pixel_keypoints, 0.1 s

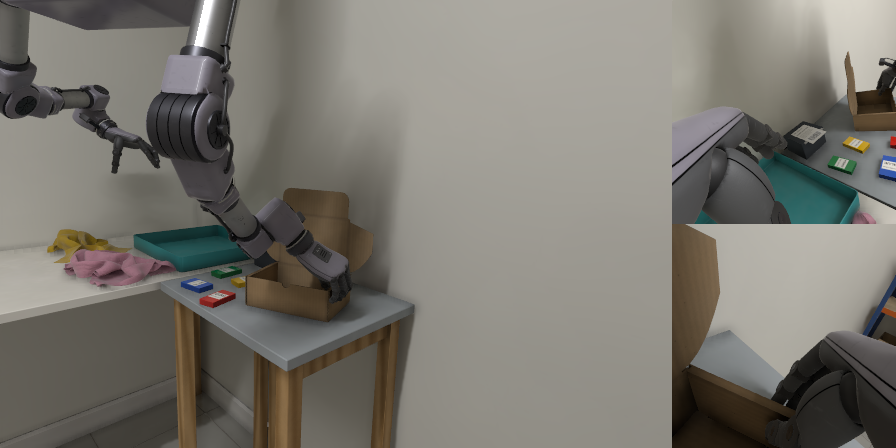R -3 152 937, 9 83 56, 95 10 -30, 9, tips 15 34 124, 21 58 125, 5 58 125, -12 56 121, -30 55 109. L -622 -178 1248, 24 97 -10, -95 21 -22, 96, tips 15 12 123, 26 -105 124, 5 -106 125, -16 -106 122, -40 -102 103. Base. Camera 391, 4 -98 -19

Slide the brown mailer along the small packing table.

R493535500489594502507598498t500492500i501508500m500509500r499510500l498509500 L292358500t500500500i500500500m500500500
